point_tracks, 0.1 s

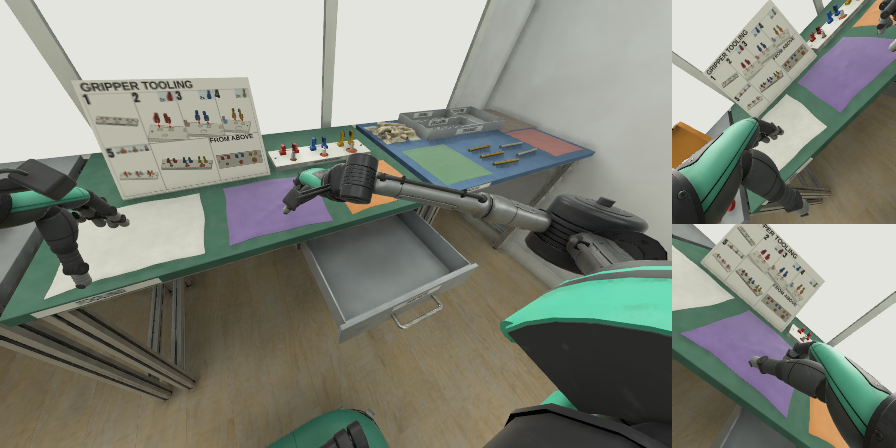R -66 -43 542, -20 53 82, -48 -79 39, 30, tips 72 50 110, 22 97 123, 5 93 119, -13 87 115, -31 76 99. L -360 35 345, -7 72 69, 24 69 -68, 96, tips 15 12 123, 21 -105 124, 4 -106 125, -12 -107 121, -27 -101 104. Base. Head -26 35. Camera 1262, 7 -72 -69
0: (313.7, 169.2, 0.443)
1: (312.4, 213.2, 0.532)
2: (303.4, 197.7, 0.552)
3: (0.072, 0.050, 0.110)
4: (0.022, 0.097, 0.123)
5: (0.005, 0.093, 0.119)
6: (-0.013, 0.087, 0.115)
7: (-0.031, 0.076, 0.099)
10: (34.8, 179.5, 0.262)
11: (81.3, 277.9, 0.306)
12: (117.4, 220.2, 0.385)
13: (0.015, 0.012, 0.123)
14: (0.021, -0.105, 0.124)
15: (0.004, -0.106, 0.125)
16: (-0.012, -0.107, 0.121)
17: (-0.027, -0.101, 0.104)
base: (0.000, 0.000, 0.000)
head: (-0.452, 0.619)

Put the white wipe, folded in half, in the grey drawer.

0: (313.7, 169.2, 0.443)
1: (318.7, 224.2, 0.519)
2: (297.8, 187.9, 0.564)
3: (0.021, -0.011, 0.124)
4: (0.021, 0.102, 0.125)
5: (0.004, 0.106, 0.125)
6: (-0.012, 0.104, 0.122)
7: (-0.028, 0.103, 0.103)
10: (34.7, 179.6, 0.262)
11: (81.2, 277.9, 0.306)
12: (117.3, 220.3, 0.385)
16: (-0.012, -0.107, 0.122)
17: (-0.028, -0.104, 0.102)
